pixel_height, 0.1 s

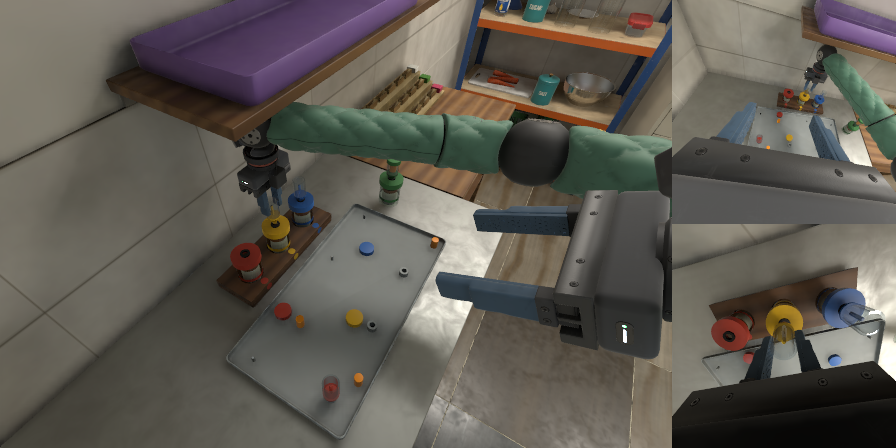R -151 557 585, 0 100 0, 54 0 84, 31. L 116 238 192, -72 47 50, 57 -1 82, 75. Base. Camera 725, -1 73 69, 100 1 0

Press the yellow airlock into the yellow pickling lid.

R271207159500500500490 L472250487 B500500500
